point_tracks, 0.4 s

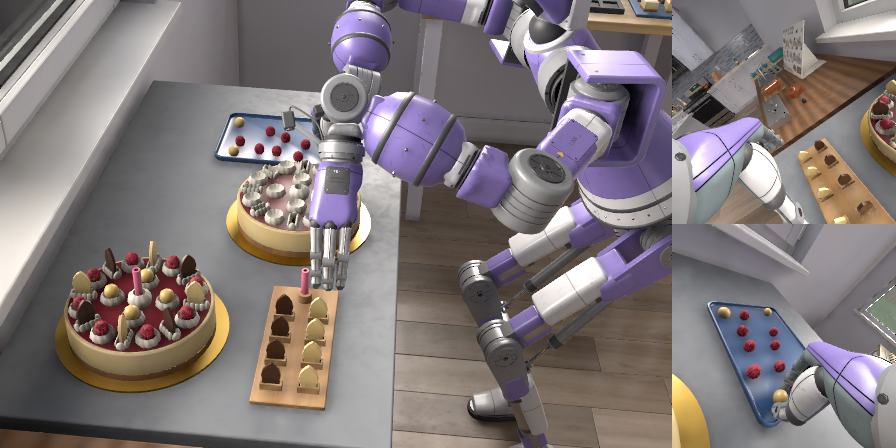R -24 -152 1784, -4 81 59, -44 -54 72, 8, tips 15 30 125, 15 63 126, 6 43 74, -10 40 66. L -17 44 1247, -4 81 59, 8 -59 81, 96, tips 15 12 123, 21 -106 124, 4 -106 125, -13 -107 122. Base. Camera 1756, 4 -81 -59
0: (325.2, 97.7, 1.714)
1: (326.5, 152.8, 1.774)
2: (320.7, 146.3, 1.794)
3: (0.015, 0.030, 0.125)
4: (0.015, 0.063, 0.126)
5: (0.006, 0.043, 0.074)
6: (-0.010, 0.040, 0.066)
10: (325.9, 184.5, 1.176)
11: (327.0, 229.8, 1.293)
12: (319.7, 279.5, 1.200)
13: (0.015, 0.012, 0.123)
14: (0.021, -0.106, 0.124)
15: (0.004, -0.106, 0.125)
16: (-0.013, -0.107, 0.122)
base: (0.000, 0.000, 0.000)

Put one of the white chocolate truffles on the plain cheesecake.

0: (323.3, 80.7, 1.655)
1: (323.9, 137.2, 1.720)
2: (318.4, 132.8, 1.733)
3: (0.015, 0.034, 0.124)
4: (0.015, 0.060, 0.126)
5: (0.006, 0.043, 0.070)
6: (-0.010, 0.041, 0.062)
10: (325.9, 184.6, 1.176)
11: (327.1, 229.9, 1.293)
12: (319.7, 279.5, 1.200)
